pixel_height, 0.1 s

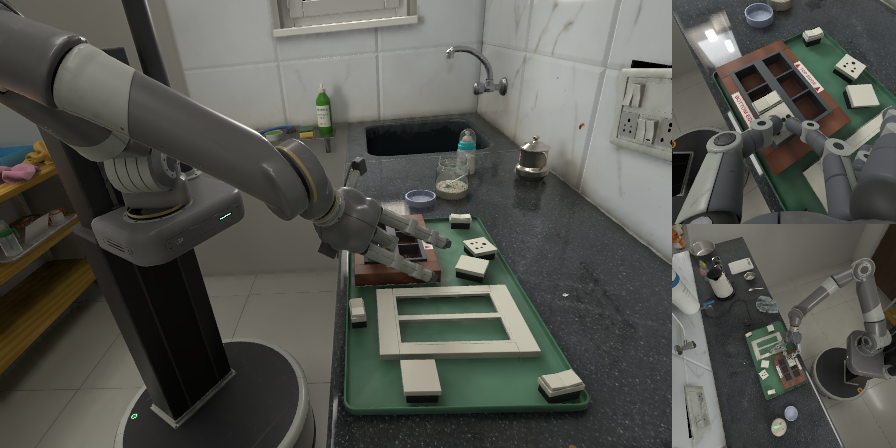R 43 373 622, 43 71 56, 79 0 -61, 3, tips 0 -14 175, 30 124 157, 0 12 177, -30 120 162. Base. Camera 444, -4 46 88, 100 9 0

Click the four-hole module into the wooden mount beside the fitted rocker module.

R376245064500500500502t500499500i500500499m500501500r500505496 B500500500
